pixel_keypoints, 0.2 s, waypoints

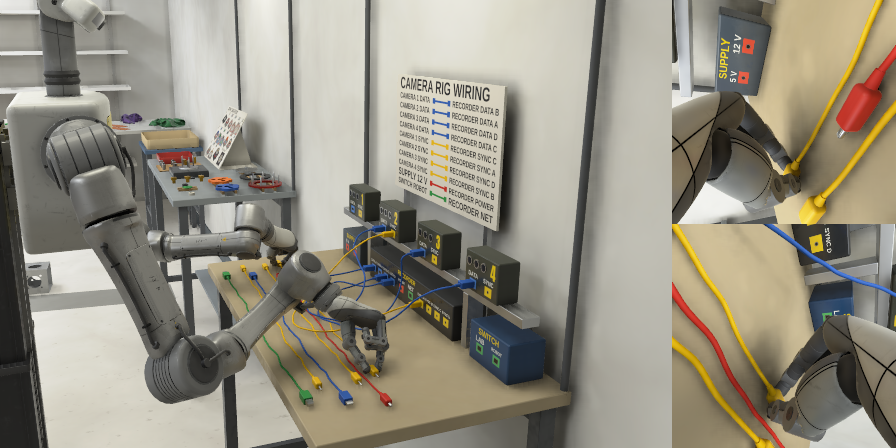R 73 282 1374, 22 90 -38, 94 -9 33, 0, tips 17 38 133, 17 61 135, 7 48 72, -11 44 63. L -165 110 2002, -22 58 79, -94 9 -33, 0, tips 17 -40 134, 17 -63 136, 7 -47 73, -11 -44 65. Base. Camera 652, 0 -96 -27

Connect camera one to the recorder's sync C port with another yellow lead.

R521623500532709501539707499t504534484i507466481m500500497r500500498 L449519500439554500446553500t504465482i507535480m500500497r500499497 B500500500
